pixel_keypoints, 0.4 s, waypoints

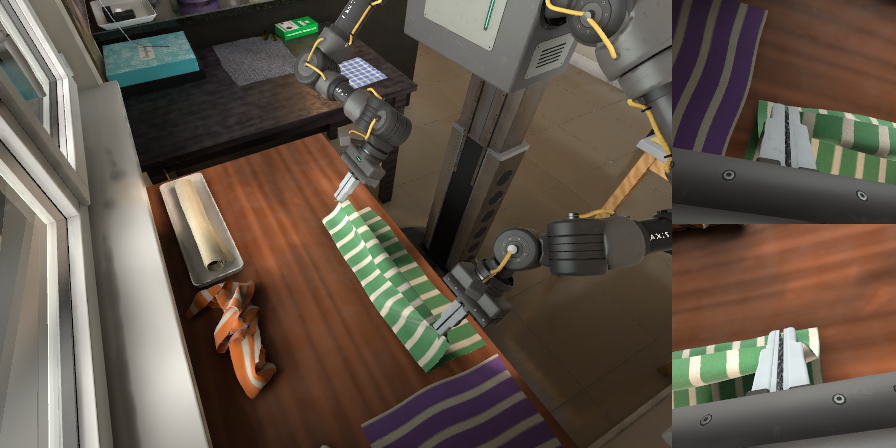R 13 -73 948, -55 73 40, -47 -67 58, 2. L 204 195 716, -51 74 44, -47 -67 58, 2. Camera 1606, -1 -65 -76

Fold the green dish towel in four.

R541407534516466526511456530 L656589547609641539618658535
